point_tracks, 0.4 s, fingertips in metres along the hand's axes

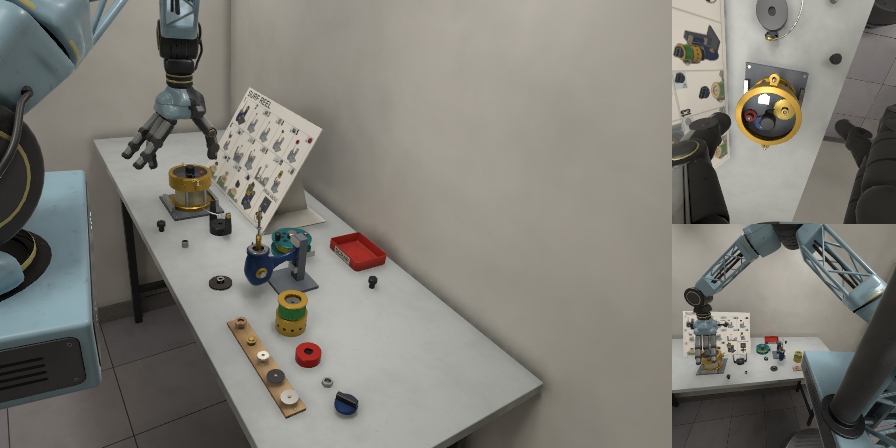R -386 -172 1191, -11 87 47, -77 23 -60, 132, tips 0 -79 176, 30 120 161, 0 76 178, -30 125 157. Camera 603, 11 -88 -47
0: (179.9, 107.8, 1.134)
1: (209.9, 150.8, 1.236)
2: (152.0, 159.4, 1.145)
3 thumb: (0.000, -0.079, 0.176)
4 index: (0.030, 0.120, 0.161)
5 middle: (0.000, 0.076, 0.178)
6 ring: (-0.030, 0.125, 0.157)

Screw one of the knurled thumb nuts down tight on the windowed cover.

0: (158.2, 119.7, 1.058)
1: (187.3, 165.8, 1.151)
2: (134.2, 173.8, 1.077)
3 thumb: (0.000, -0.069, 0.176)
4 index: (0.030, 0.125, 0.157)
5 middle: (0.000, 0.058, 0.178)
